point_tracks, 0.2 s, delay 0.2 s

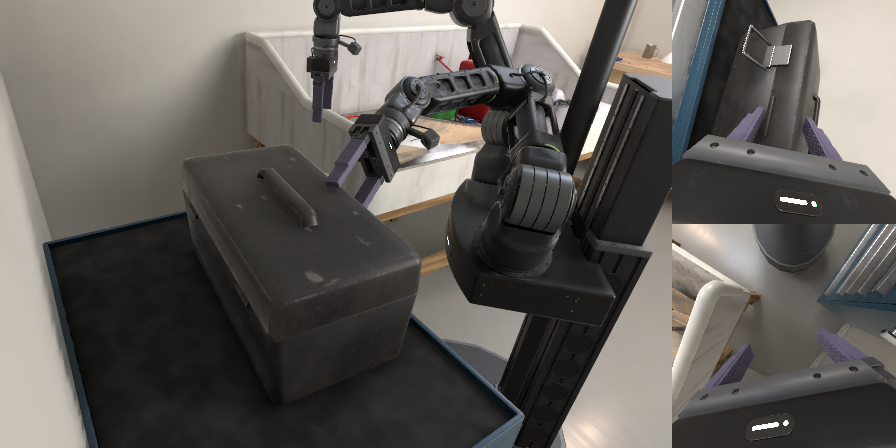R -37 -307 1243, -7 85 52, -19 50 -84, 110. L 12 -41 721, -46 73 -51, -33 -67 -66, 68. Camera 498, 7 -85 -52
0: (323.9, 64.0, 1.180)
1: (326.3, 103.0, 1.298)
2: (315.9, 117.0, 1.188)
10: (374.7, 147.7, 0.782)
11: (333.5, 176.5, 0.692)
12: (351.5, 216.0, 0.750)

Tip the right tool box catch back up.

0: (323.8, 64.1, 1.180)
1: (326.3, 103.0, 1.297)
2: (315.8, 117.1, 1.188)
10: (380.2, 123.9, 0.785)
11: (341.5, 161.5, 0.707)
12: (365.8, 195.5, 0.767)
